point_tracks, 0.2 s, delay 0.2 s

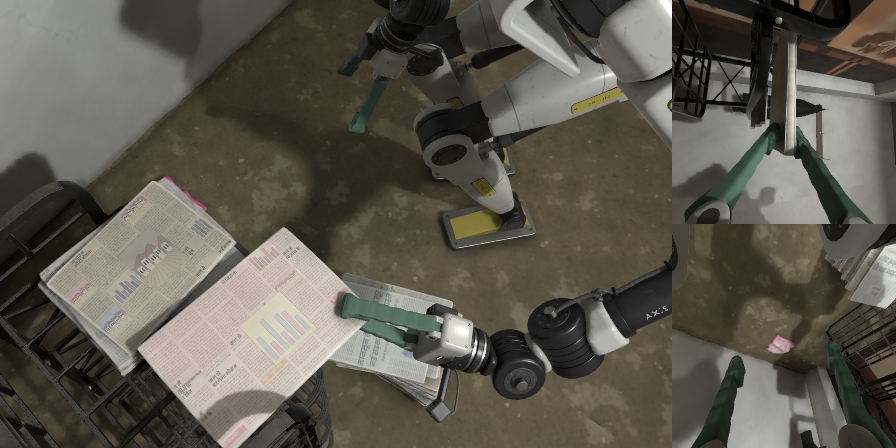R 30 -244 1166, -42 46 78, 13 88 -45, 124. L 16 116 811, -93 -32 -15, 28 -39 -88, 14. Camera 1407, -1 -45 -89
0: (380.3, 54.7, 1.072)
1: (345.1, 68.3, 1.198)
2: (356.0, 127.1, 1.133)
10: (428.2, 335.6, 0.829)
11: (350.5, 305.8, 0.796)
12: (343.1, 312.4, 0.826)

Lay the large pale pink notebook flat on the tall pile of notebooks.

0: (380.4, 54.5, 1.073)
1: (345.3, 68.2, 1.199)
2: (356.1, 127.0, 1.134)
10: (462.4, 295.2, 0.879)
11: (397.5, 258.9, 0.838)
12: (390.0, 263.3, 0.854)
